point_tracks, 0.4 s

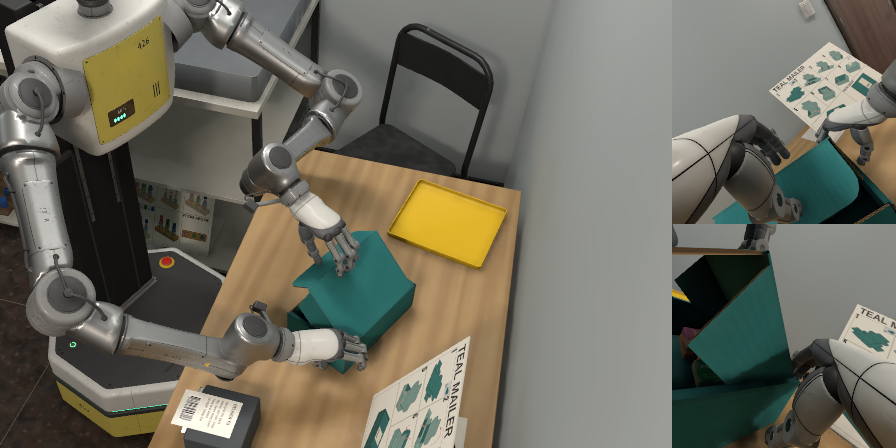R 9 275 1589, 37 51 78, 93 -26 -27, 62, tips 12 12 134, 25 90 135, 7 90 136, -12 91 131. L -13 82 1593, 22 82 53, -74 -22 64, 54, tips 13 -15 134, 25 -85 136, 6 -86 135, -11 -86 131. Base. Camera 2137, 5 -69 -72
0: (316.5, 334.3, 1.496)
1: (320.8, 362.1, 1.600)
2: (358.2, 353.4, 1.578)
3: (0.012, 0.012, 0.134)
4: (0.025, 0.090, 0.135)
5: (0.007, 0.090, 0.136)
6: (-0.012, 0.091, 0.131)
10: (314.9, 214.7, 1.529)
11: (315.4, 258.7, 1.616)
12: (342.0, 267.7, 1.569)
13: (0.013, -0.015, 0.134)
14: (0.025, -0.085, 0.136)
15: (0.006, -0.086, 0.135)
16: (-0.011, -0.086, 0.131)
base: (0.000, 0.000, 0.000)

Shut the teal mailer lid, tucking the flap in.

0: (316.2, 333.5, 1.500)
1: (320.5, 361.3, 1.605)
2: (357.9, 352.6, 1.582)
10: (314.8, 226.7, 1.553)
11: (319.0, 271.5, 1.635)
12: (344.3, 278.5, 1.586)
13: (0.013, -0.017, 0.133)
